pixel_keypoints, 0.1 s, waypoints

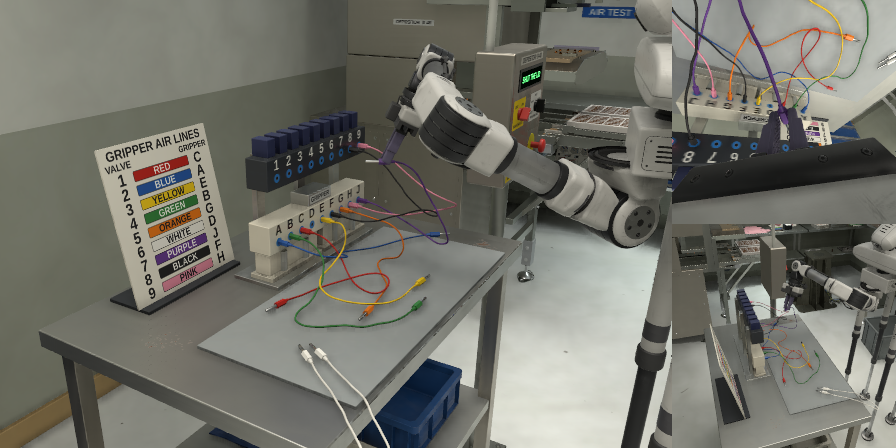R 114 -150 1420, -42 84 33, 0 36 -93, 13. Base. Camera 652, 0 -93 -35

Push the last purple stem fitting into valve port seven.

R570321523547389524545393533 B500499500
